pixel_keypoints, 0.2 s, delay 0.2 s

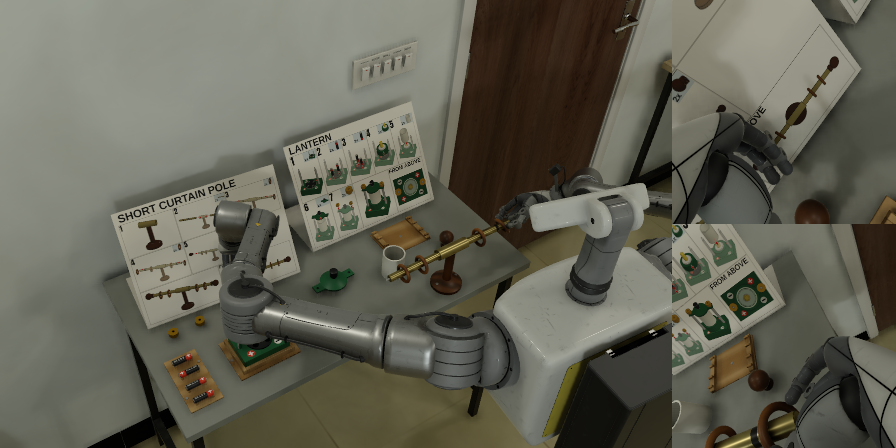R 438 0 1932, -77 64 -8, -25 -18 95, 27, tips 15 20 123, 17 78 123, 7 48 68, -11 46 61. L -236 153 1820, 2 96 28, 20 27 -94, 53, tips 13 -16 134, 25 -86 135, 7 -86 135, -11 -43 71. Base. Camera 1441, 1 -73 -68

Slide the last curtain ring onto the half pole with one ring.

R699455500669501498660495502t500498500i500502500m500500500r500500500 L403543506407618507405604503t500500500i500500500m500500500r500501500 B500500500
